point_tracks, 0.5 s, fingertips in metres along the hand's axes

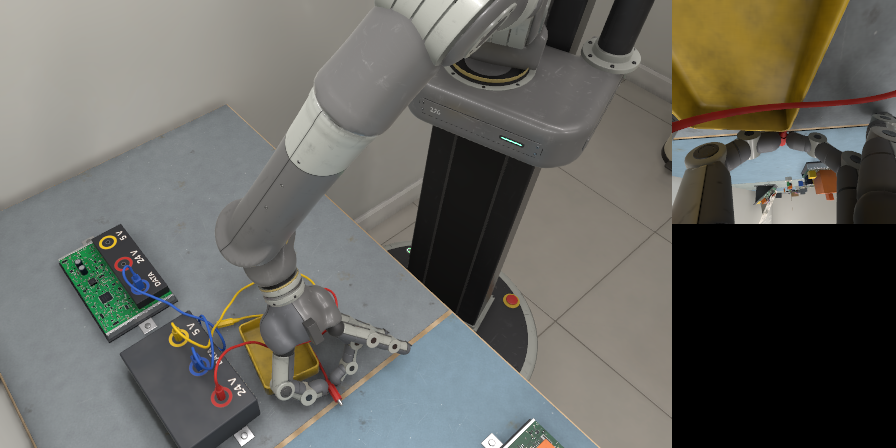R -7 244 879, 35 84 41, 82 -49 30, 5, tips 0 -16 157, 30 116 165, 0 13 159, -30 120 161. Camera 1701, 1 -63 -77
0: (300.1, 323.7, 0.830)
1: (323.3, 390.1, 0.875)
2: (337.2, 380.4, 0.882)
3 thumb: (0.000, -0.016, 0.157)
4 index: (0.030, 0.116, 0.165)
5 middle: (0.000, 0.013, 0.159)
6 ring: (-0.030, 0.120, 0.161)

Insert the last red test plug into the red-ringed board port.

0: (299.9, 318.5, 0.818)
1: (325.0, 384.9, 0.864)
2: (336.1, 377.2, 0.870)
3 thumb: (0.000, -0.010, 0.154)
5 middle: (0.000, 0.004, 0.156)
6 ring: (-0.030, 0.116, 0.165)
